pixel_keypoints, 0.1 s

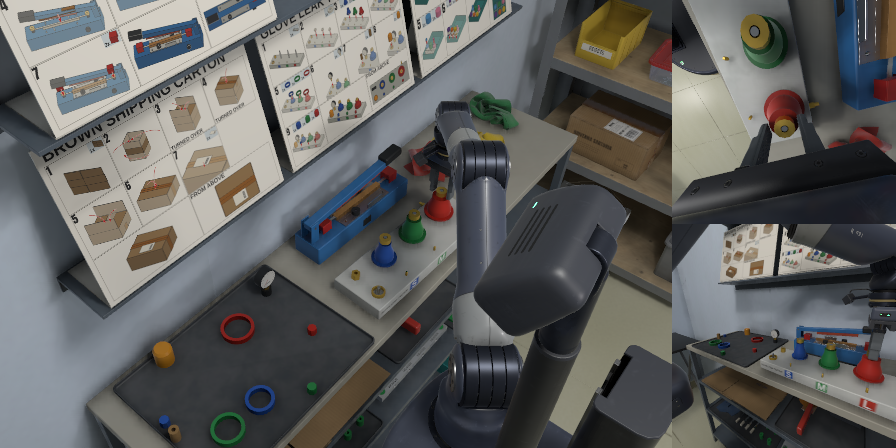R 265 -85 1708, 0 71 71, -75 -46 46, 39. Base. Camera 2114, 0 -70 -71

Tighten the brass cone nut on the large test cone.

R610392500615455501594441499 B500500500
